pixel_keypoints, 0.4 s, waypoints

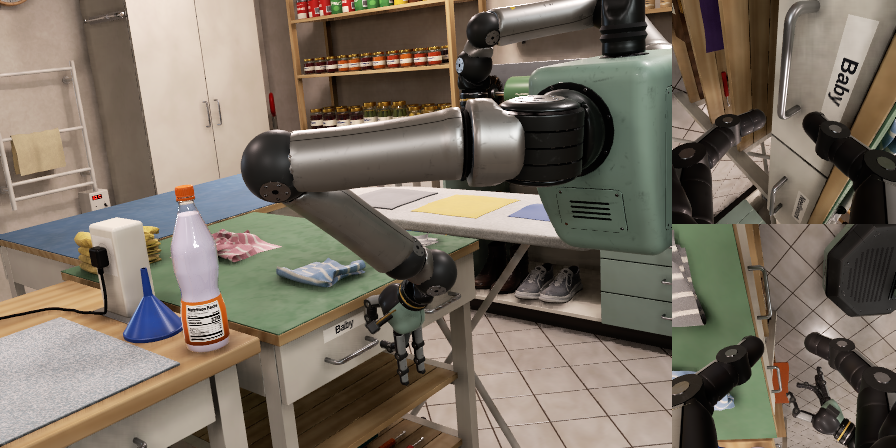R 302 -110 1585, 3 98 17, 73 10 -68, 30, tips 0 -24 145, 23 103 129, 0 23 147, -23 102 129. L 82 208 1379, -35 55 76, -58 -76 29, 27, tips 0 23 145, 23 -101 130, 0 -21 146, -23 -101 131. Base. Camera 1347, -10 -97 -24

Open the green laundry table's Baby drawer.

R636342499625423501646425498t500499500i500499500m500501500r500500500 L559636513526659514540689515t500500500i500498499m500500500r500498499
